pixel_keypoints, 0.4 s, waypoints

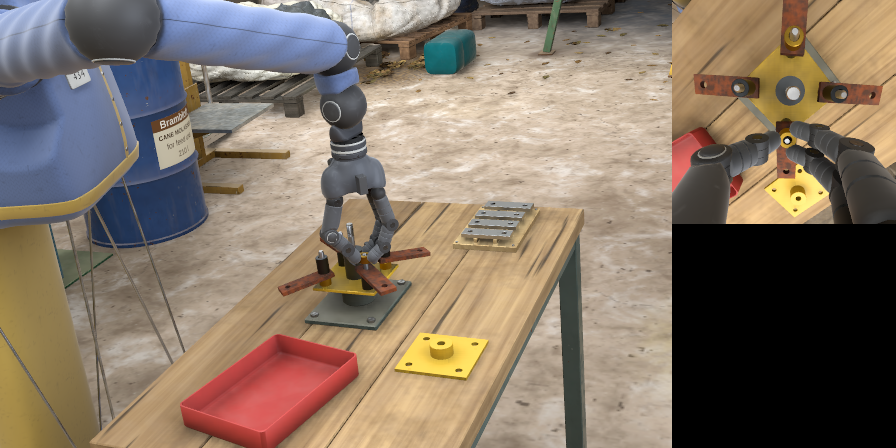R 45 48 1703, 13 92 38, 93 -24 28, 8, tips 0 -15 175, 15 16 177, -15 14 176. Base. Camera 816, -12 -92 -37

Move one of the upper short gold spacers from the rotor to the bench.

R529403488532503489542499488t500513495i500488495m500491497 B500500500
